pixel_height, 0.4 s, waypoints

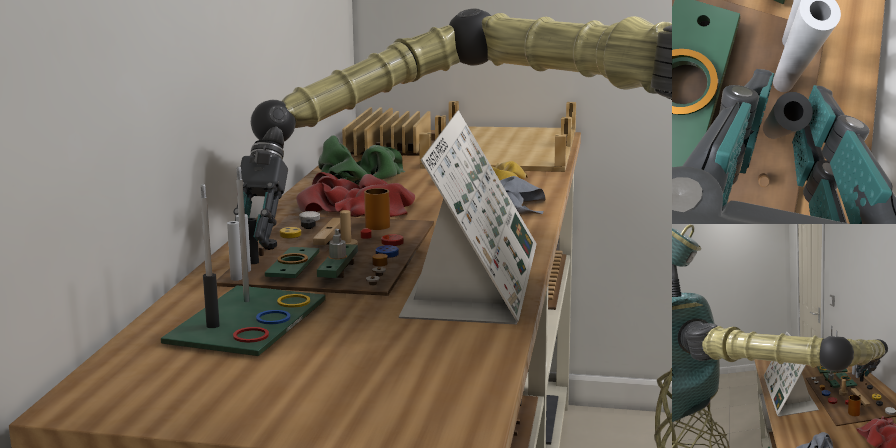R -177 577 1982, -18 79 -59, -96 0 29, 28. Base. Camera 643, -1 27 96, 100 4 0

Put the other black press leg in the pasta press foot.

R251232065500501501500 B500500500
